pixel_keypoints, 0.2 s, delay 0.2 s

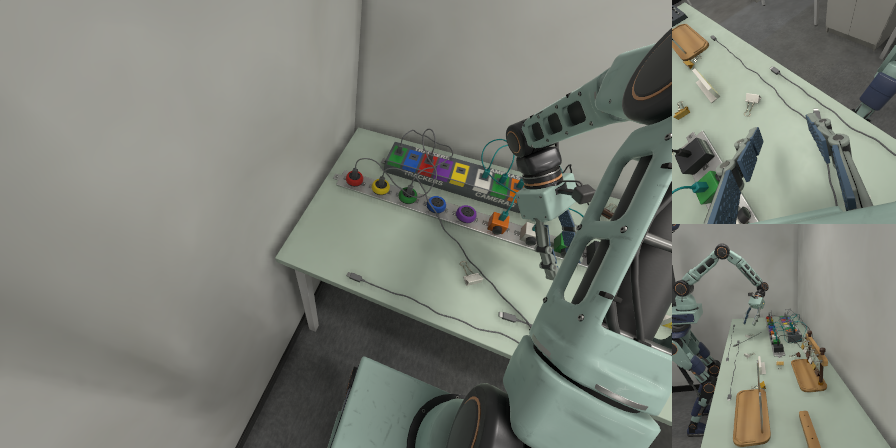R 480 81 639, 39 89 24, -83 45 -32, 65. Base. Camera 726, 0 -58 -82

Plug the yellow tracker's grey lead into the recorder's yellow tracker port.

R707519555740570534722605528 B500500500
